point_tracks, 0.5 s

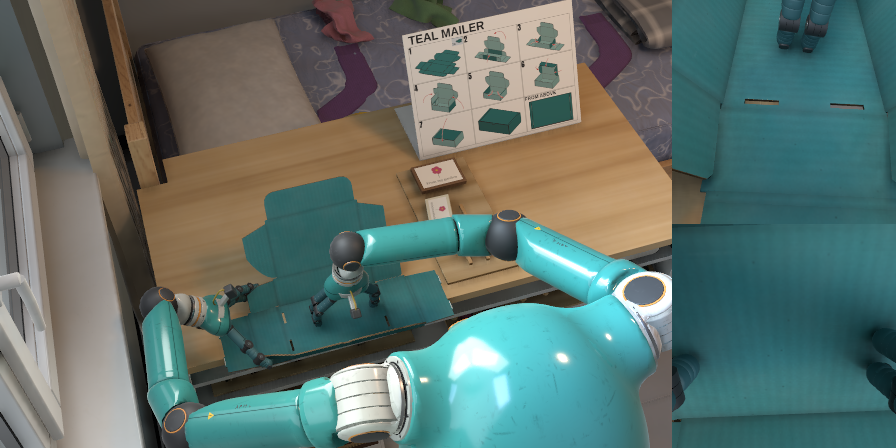R 19 177 1883, -2 54 84, -96 23 -17, 104, tips 0 -61 145, 12 61 146, -12 59 147. L -151 202 1853, 79 20 58, 27 73 -62, 126, tips 0 102 126, 12 -84 140, -12 -78 144. Base. Camera 2374, -3 -64 -76
0: (345.8, 280.1, 1.782)
1: (372.5, 301.0, 1.894)
2: (315.3, 315.8, 1.872)
3: (0.000, -0.061, 0.145)
4: (0.012, 0.061, 0.146)
5: (-0.012, 0.059, 0.147)
10: (210.4, 313.5, 1.783)
11: (269.4, 351.3, 1.808)
12: (253.6, 294.1, 1.899)
13: (0.000, 0.102, 0.126)
14: (0.012, -0.084, 0.140)
15: (-0.012, -0.078, 0.144)
base: (0.000, 0.000, 0.000)

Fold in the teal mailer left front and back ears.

0: (346.4, 284.2, 1.792)
1: (373.8, 304.3, 1.904)
2: (315.5, 319.6, 1.883)
3: (0.000, -0.062, 0.146)
4: (0.012, 0.065, 0.146)
10: (210.8, 315.7, 1.782)
11: (270.2, 353.2, 1.805)
12: (254.4, 295.9, 1.897)
13: (0.000, 0.088, 0.135)
14: (0.012, -0.071, 0.146)
15: (-0.012, -0.056, 0.151)
